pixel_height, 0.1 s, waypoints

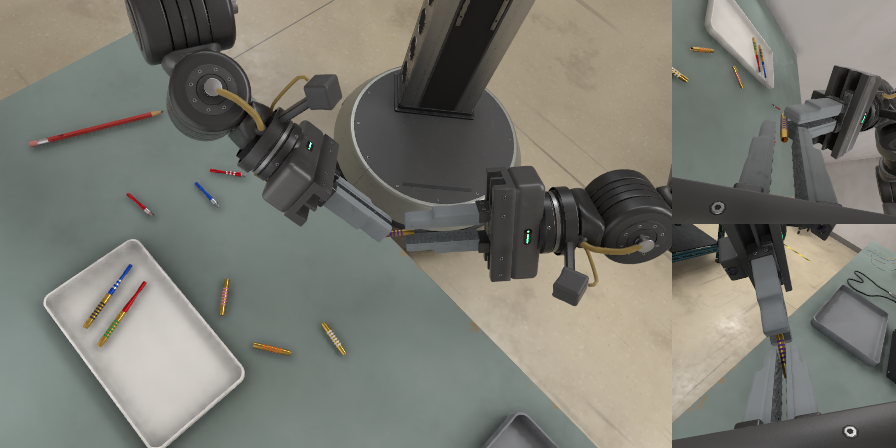R 100 493 231, 83 40 -39, -14 -53 -84, 6. L 142 494 225, -97 25 -2, -22 -81 55, 16. Camera 636, 10 90 42, 99 -11 0

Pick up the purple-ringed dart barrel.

R383223144500500499494 L415231141
